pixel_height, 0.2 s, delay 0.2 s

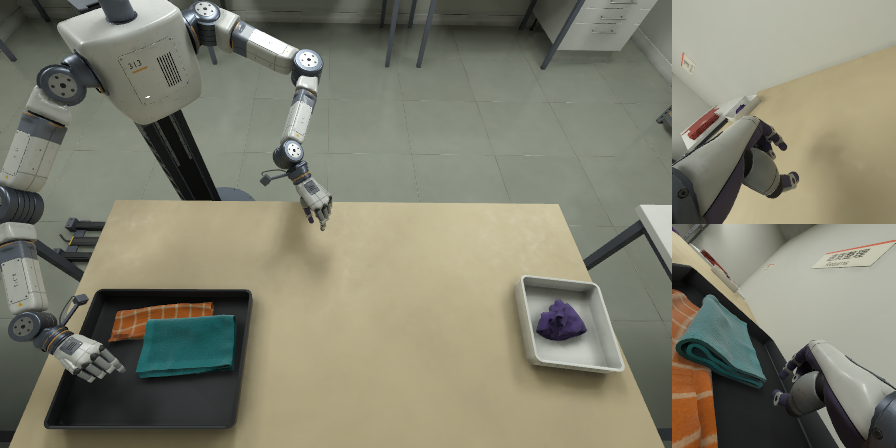R -535 935 158, 52 77 -37, 75 -62 -22, 9, tips 15 30 124, 15 64 125, 6 44 74, -10 40 66, -22 39 60. L -43 880 566, 11 95 -28, -68 28 68, 22, tips 15 -21 124, 15 -73 125, 7 -43 74, -10 -40 66, -21 -39 60. Base. Camera 992, 1 84 54, 100 -2 0

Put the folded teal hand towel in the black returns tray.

R125368058500500500501t500500500i500500500m500500500r500500500l500500500 L316222112500500500501t500500500i500500500m500500500r500500500l500500500 B500500500
